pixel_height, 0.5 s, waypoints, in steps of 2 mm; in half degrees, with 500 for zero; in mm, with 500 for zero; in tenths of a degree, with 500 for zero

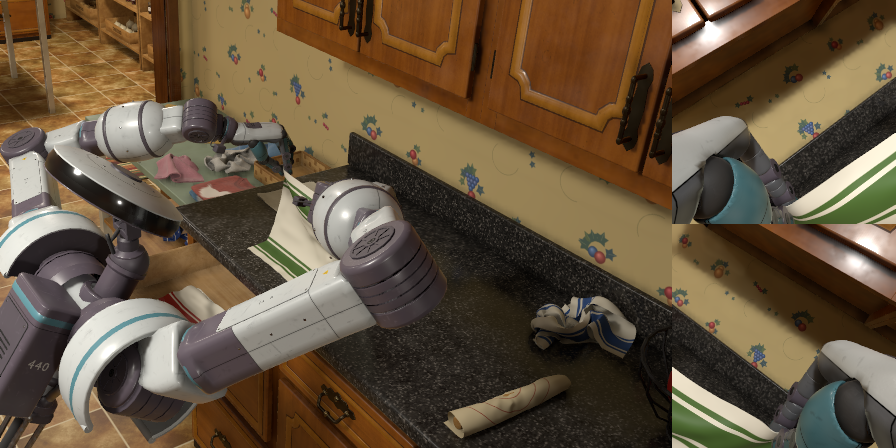R 149 818 1507, 31 87 38, 56 -49 67, 0, tips 20 52 153, 30 64 155, 6 63 153. L -82 826 1811, 44 88 19, -81 48 -34, 0, tips 18 -52 152, 31 -63 155, 6 -63 154. Base. Camera 1957, 3 47 88, 100 -6 0

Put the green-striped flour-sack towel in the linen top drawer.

R410254522495494503500t505533485i498476489m500491495 L309193517498494505500t507469485i497524489m501512494 B500500500
